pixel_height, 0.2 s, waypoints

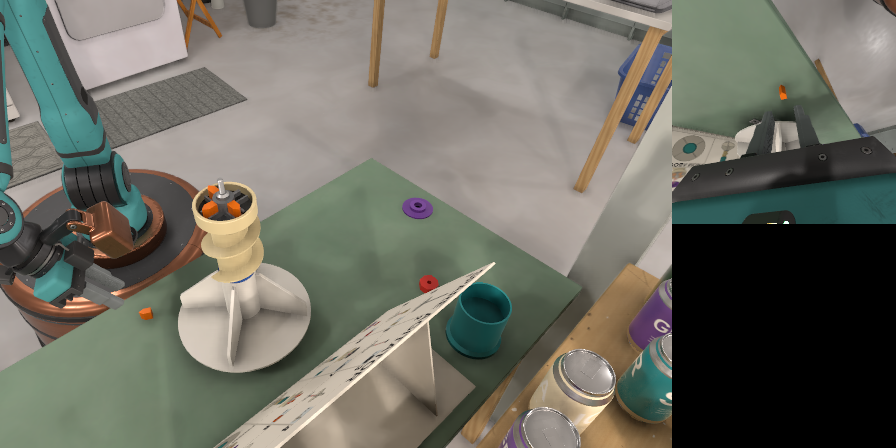R -358 642 493, 51 85 15, -28 0 96, 29. Base. Camera 724, 1 69 72, 100 -2 0

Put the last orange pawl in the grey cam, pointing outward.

R121296069
